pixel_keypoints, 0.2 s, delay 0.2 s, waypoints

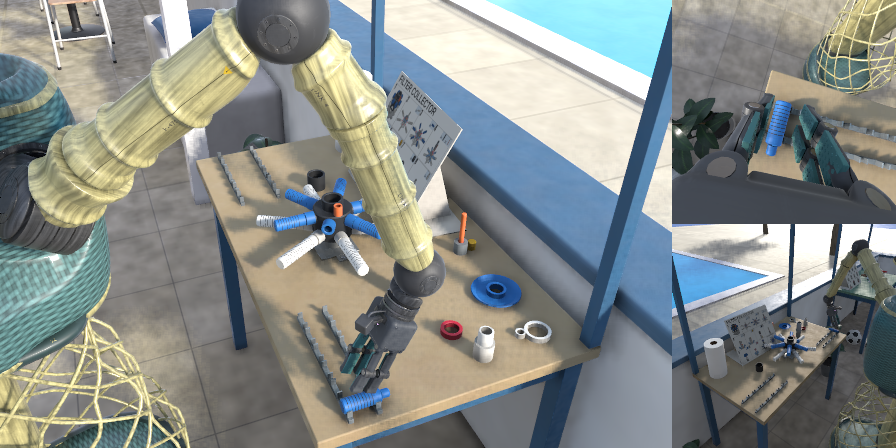R 45 271 1150, -41 83 37, -36 -52 77, 36. Base. Camera 1775, -2 -82 -57

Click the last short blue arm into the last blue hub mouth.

R553674523530765523518731522 B500500500
